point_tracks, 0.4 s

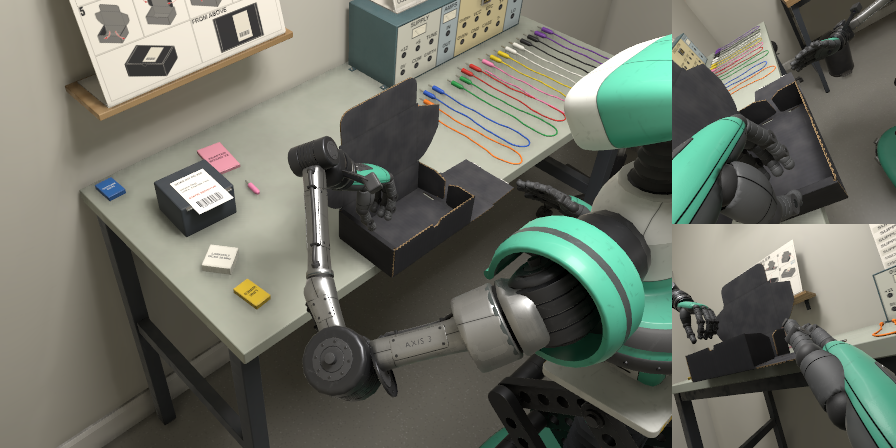R 423 13 1506, -85 50 -14, -52 -85 7, 30, tips 56 104 74, 27 143 97, 5 154 102, -17 145 98, -40 123 85. L 76 -10 1315, 16 76 63, -66 56 -50, 22, tips 15 -28 124, 21 -65 125, 4 -66 125, -13 -66 121, -28 -68 109. Base. Camera 1862, 0 -73 -68
0: (588.6, 200.2, 1.523)
1: (548.1, 239.9, 1.505)
2: (535.0, 219.2, 1.508)
3: (0.056, 0.104, 0.074)
4: (0.027, 0.143, 0.097)
5: (0.005, 0.154, 0.102)
6: (-0.017, 0.145, 0.098)
7: (-0.040, 0.123, 0.085)
10: (368.9, 163.0, 1.240)
11: (370.2, 224.1, 1.305)
12: (385.1, 211.1, 1.326)
13: (0.015, -0.028, 0.124)
14: (0.021, -0.065, 0.125)
15: (0.004, -0.066, 0.125)
16: (-0.013, -0.066, 0.121)
17: (-0.028, -0.068, 0.109)
base: (0.000, 0.000, 0.000)

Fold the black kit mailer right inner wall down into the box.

0: (590.5, 214.4, 1.522)
1: (545.2, 245.4, 1.495)
2: (533.7, 224.7, 1.512)
7: (-0.040, 0.123, 0.084)
10: (376.8, 149.5, 1.225)
11: (371.7, 208.8, 1.298)
12: (381.6, 193.5, 1.324)
17: (-0.028, -0.068, 0.110)
